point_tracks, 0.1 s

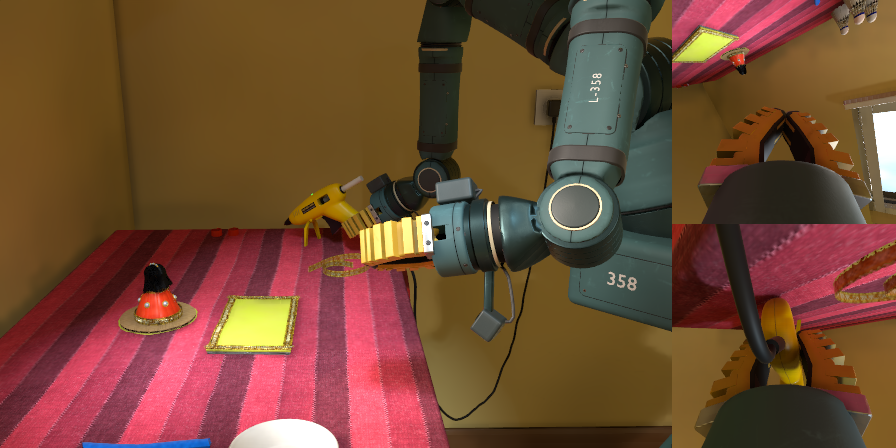R 41 1 1319, -71 44 54, -48 25 -84, 28. L 41 27 686, -92 14 38, -40 -23 -89, 0. Camera 423, -1 -96 -28
0: (403.6, 194.9, 1.254)
1: (361.7, 220.7, 1.339)
2: (350.5, 226.9, 1.299)
10: (494.6, 232.9, 0.641)
11: (372.0, 247.5, 0.677)
12: (378.9, 251.3, 0.695)

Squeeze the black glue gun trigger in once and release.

0: (403.8, 186.5, 1.249)
1: (358.7, 214.4, 1.324)
2: (353.6, 217.2, 1.305)
10: (494.5, 232.9, 0.641)
11: (371.9, 247.4, 0.677)
12: (378.8, 251.2, 0.695)
